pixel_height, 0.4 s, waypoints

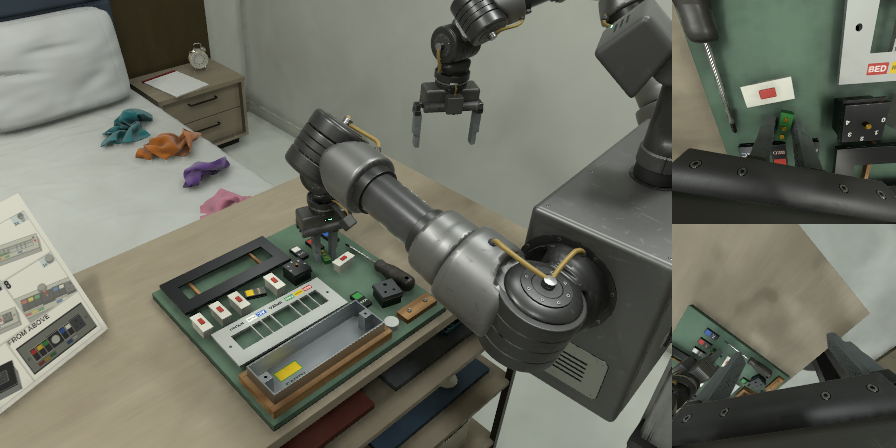R 231 597 1135, 0 100 0, 99 0 12, 110. L -23 817 1022, 1 100 0, -92 1 -39, 24. Base. Camera 848, 0 59 81, 100 0 0

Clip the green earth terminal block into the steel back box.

R443138251 L324252031500500500476 B500500500
